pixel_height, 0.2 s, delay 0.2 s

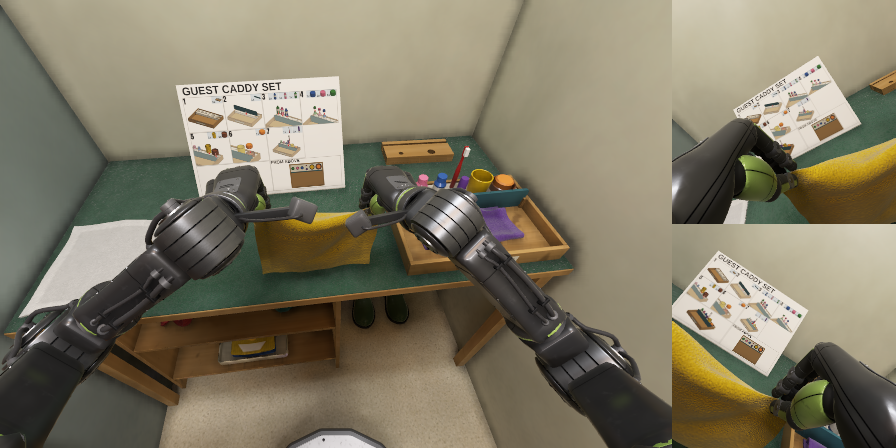R 58 400 403, -21 91 37, -18 -41 90, 1, tips 15 35 125, 20 51 126, 4 51 126, -13 46 122, -28 49 109. L -126 366 363, 6 91 40, 18 39 -90, 1, tips 16 -38 126, 22 -54 127, 4 -53 126, -13 -47 122, -27 -49 109. Base. Head 0 48. Camera 600, 0 75 67, 100 0 0

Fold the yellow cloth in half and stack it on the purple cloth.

R363203186498502500499t502524491i499486494m500492496r500500500l500500500 L263204220498501500499t502475490i498516494m500507496r500499500l500500500 B500500500
